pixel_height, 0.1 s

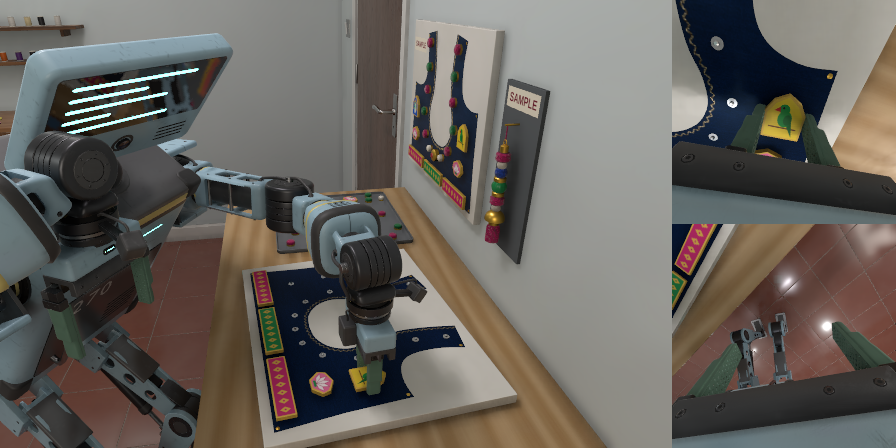R -294 372 502, 0 100 0, -36 0 -93, 110. L 44 549 587, 0 100 0, 23 0 -97, 45. Base. Camera 590, -1 43 90, 100 1 0

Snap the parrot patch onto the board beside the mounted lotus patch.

R112318219 L367378031500500500490 B500500500
